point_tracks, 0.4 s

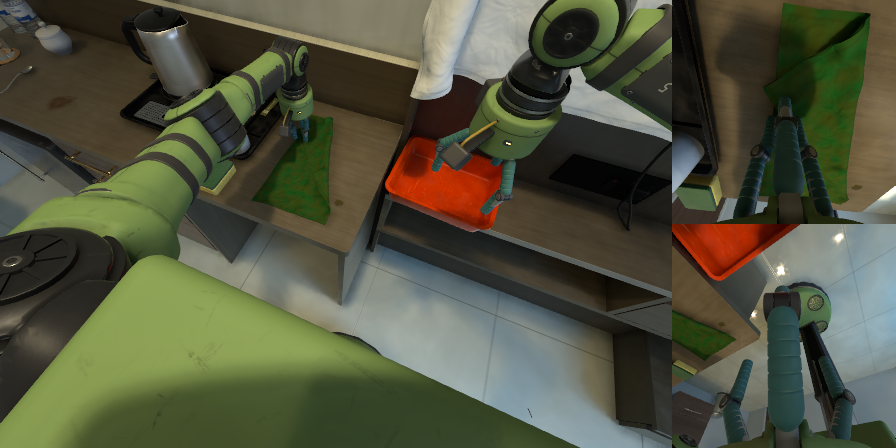R 215 -69 444, 0 49 87, 92 35 -20, 102. L -99 -255 789, -1 40 92, 97 -21 10, 23. Camera 587, 0 -49 -87
0: (511.4, 118.2, 0.339)
1: (432.2, 167.7, 0.456)
2: (509.5, 192.1, 0.432)
10: (294.9, 98.6, 0.679)
11: (307.5, 131.5, 0.791)
12: (292.6, 134.3, 0.786)

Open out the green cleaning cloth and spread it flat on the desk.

0: (511.2, 118.2, 0.339)
1: (431.9, 167.7, 0.456)
2: (509.4, 192.1, 0.432)
10: (295.2, 101.8, 0.686)
11: (303.8, 134.8, 0.797)
12: (296.9, 136.1, 0.795)
